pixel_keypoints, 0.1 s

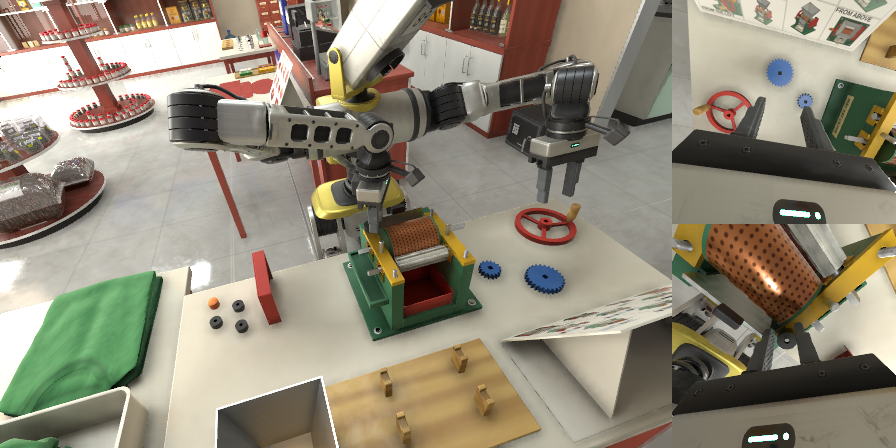R 88 -5 725, 11 77 63, -29 63 -72, 29. L 454 -63 678, 16 87 46, -96 24 -13, 50. Base. Camera 661, -11 -77 -63

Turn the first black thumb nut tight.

R526424511531484507526502514 L726367500 B500500500
